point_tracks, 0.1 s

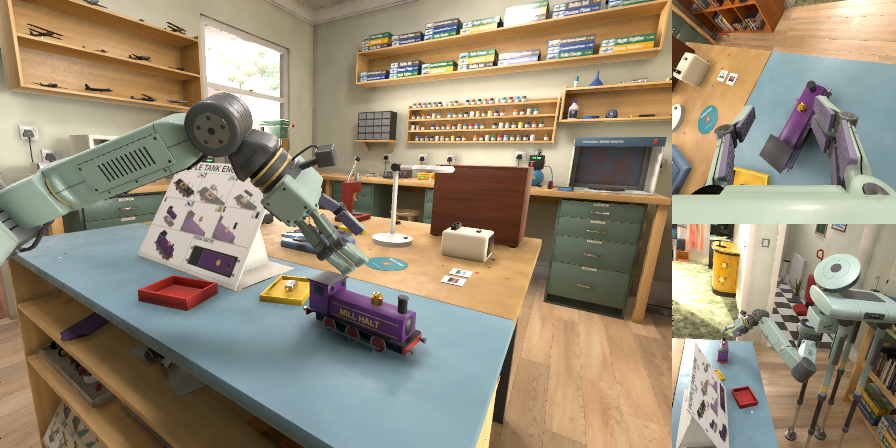R 25 28 508, 70 63 35, -12 58 -81, 73. Base. Camera 294, 2 -98 -20
0: (293.0, 188.9, 0.466)
1: (353.5, 223.6, 0.546)
2: (348.7, 261.8, 0.471)
base: (0.000, 0.000, 0.000)

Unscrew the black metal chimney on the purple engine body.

0: (307.7, 187.3, 0.465)
1: (364.0, 234.9, 0.523)
2: (352.5, 259.1, 0.488)
